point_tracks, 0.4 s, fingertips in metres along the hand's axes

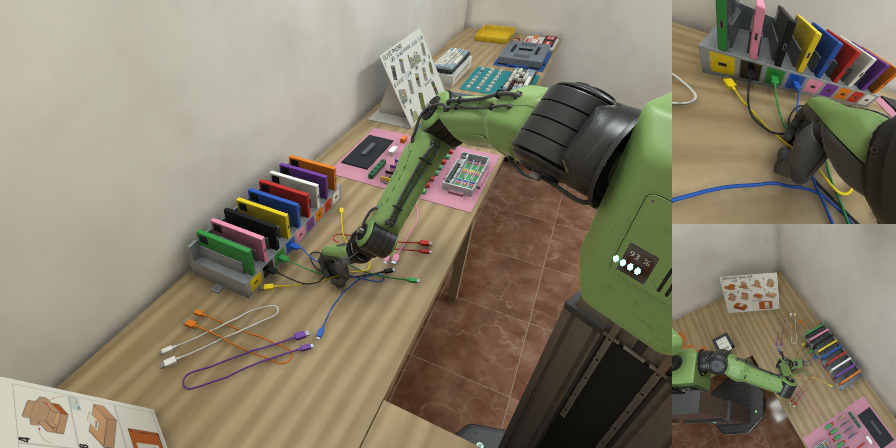R -13 145 1083, -14 83 53, -58 -51 64, 4, tips 17 33 106, 18 60 107, 6 43 74, -10 40 66. Base. Camera 789, -2 -78 -63
0: (336.9, 241.8, 1.019)
1: (332.7, 283.3, 1.075)
2: (327.3, 277.6, 1.091)
3 thumb: (0.017, 0.033, 0.106)
4 index: (0.018, 0.060, 0.107)
5 middle: (0.006, 0.043, 0.074)
6 ring: (-0.010, 0.040, 0.066)
base: (0.000, 0.000, 0.000)

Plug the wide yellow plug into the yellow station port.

0: (338.8, 244.3, 1.013)
1: (334.8, 286.2, 1.069)
2: (329.3, 280.4, 1.085)
3 thumb: (0.017, 0.032, 0.106)
4 index: (0.018, 0.060, 0.108)
